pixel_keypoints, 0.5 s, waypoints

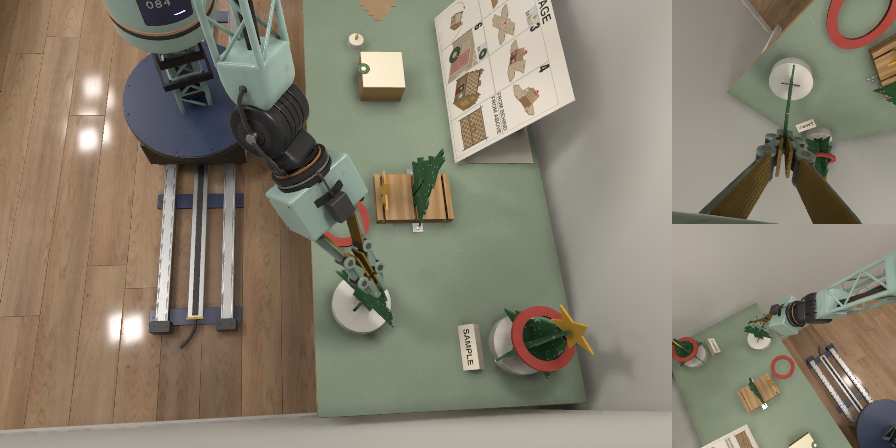R 62 100 868, 45 73 52, 70 -65 30, 3. Base. Camera 1042, 8 -34 -94

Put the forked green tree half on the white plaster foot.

R504512511531591510538581508 B501500500
